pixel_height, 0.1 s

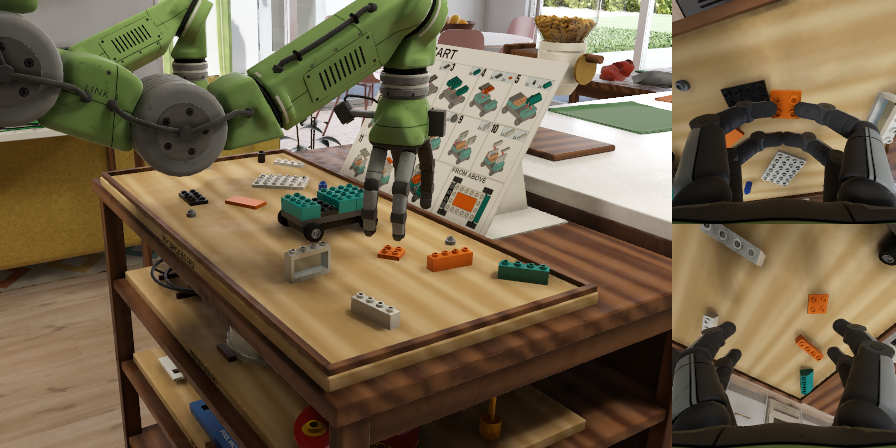R 85 300 893, 0 100 0, 37 0 93, 109, tips 19 -62 147, 18 63 147, -18 62 147, -18 -63 147. L -246 336 1259, 0 100 0, -28 0 96, 16, tips 18 17 131, 18 -15 131, -18 -6 130, -18 5 130. Base. Camera 404, 0 34 94, 100 -1 0

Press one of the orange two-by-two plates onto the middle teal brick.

R399211104500500500485t500506500i500489500m500489500r500511500 L216162076500495500486t500492495i500512493m500509494r500491494 B500500500
